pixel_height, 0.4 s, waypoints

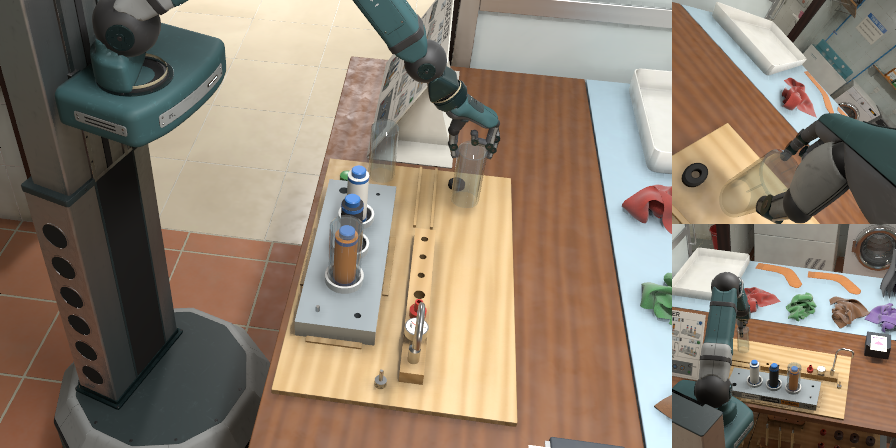R 293 939 1284, 0 100 0, 100 0 -2, 33, tips 15 14 125, 16 81 126, 6 44 68. Base. Camera 1096, 2 66 75, 100 -3 0

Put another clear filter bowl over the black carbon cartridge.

R454130229500506500485t501517497i501484498m500500496 B500500500
